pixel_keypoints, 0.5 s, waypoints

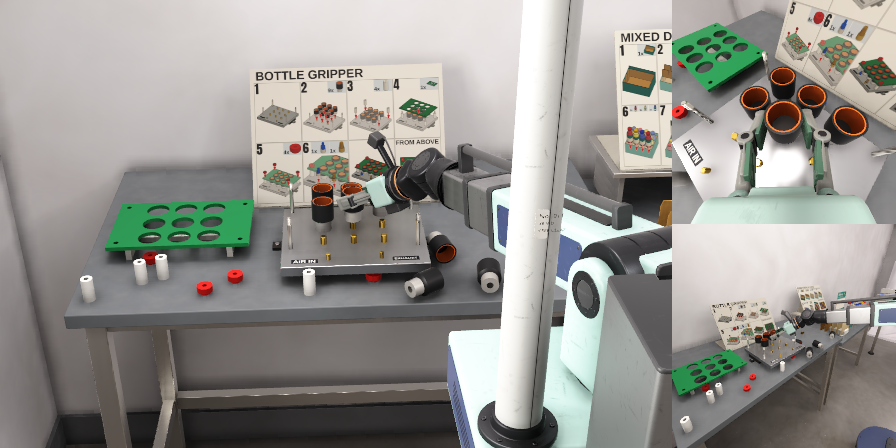R 35 -50 1805, -61 17 78, 69 -36 62, 43. Camera 923, -3 -88 -48

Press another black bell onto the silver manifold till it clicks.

R557449503508474504525460501
